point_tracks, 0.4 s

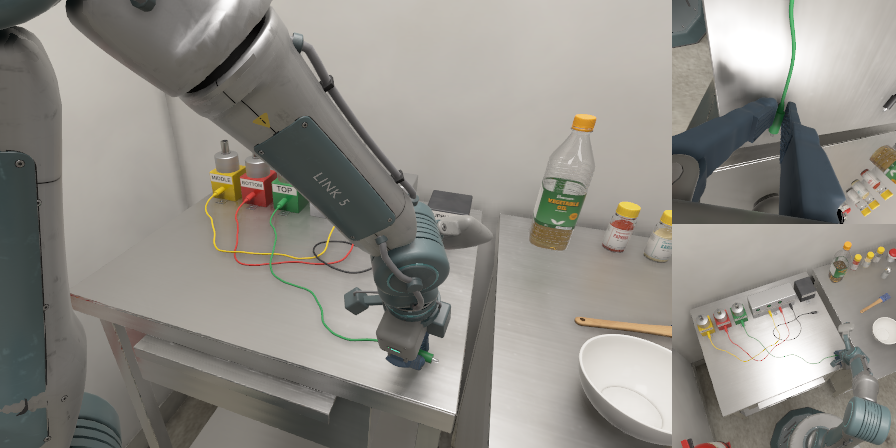R 118 182 596, 19 64 75, 45 -73 51, 10. Base. Camera 481, 0 -86 -50
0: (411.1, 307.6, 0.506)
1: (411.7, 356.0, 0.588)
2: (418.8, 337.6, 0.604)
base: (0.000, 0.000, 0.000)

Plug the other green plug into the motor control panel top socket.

0: (384.8, 250.3, 0.545)
1: (384.6, 300.0, 0.631)
2: (385.9, 288.7, 0.643)
